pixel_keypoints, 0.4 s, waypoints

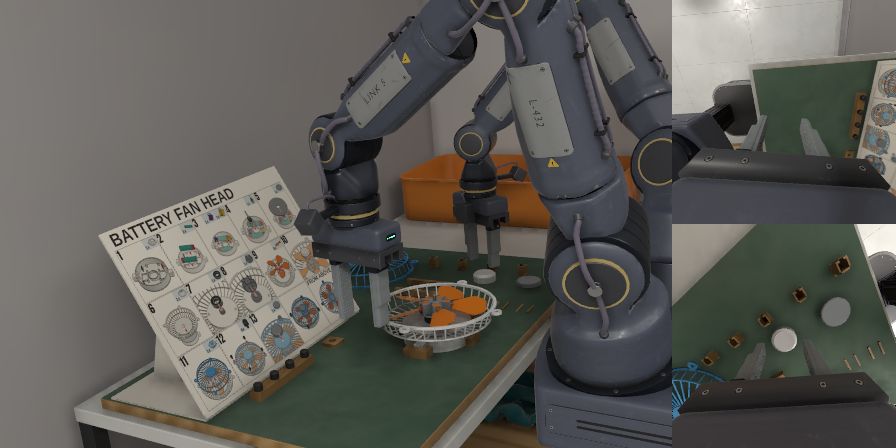R 276 61 1616, 11 96 27, 46 19 -86, 54. L 35 112 1091, 10 96 27, -74 -11 66, 47. Base. Camera 590, -11 -96 -27

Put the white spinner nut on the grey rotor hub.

R642478505634563505658577505 L516496500507623500546638500 B500500500
